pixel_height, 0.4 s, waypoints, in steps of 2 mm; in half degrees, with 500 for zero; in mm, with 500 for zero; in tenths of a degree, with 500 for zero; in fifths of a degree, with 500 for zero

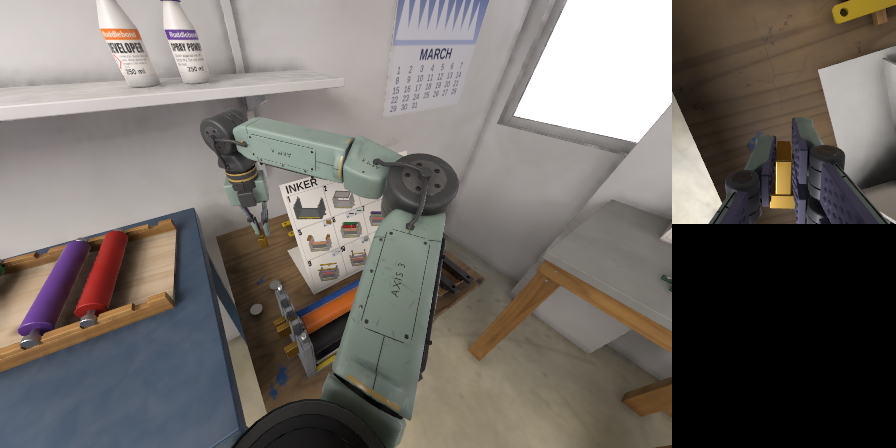R -197 381 450, 4 100 4, 97 -5 25, 10. Base. Head -15 39. Camera 1355, 0 64 77, 100 0 0

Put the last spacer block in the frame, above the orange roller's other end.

R275229507500535501490 B500500500
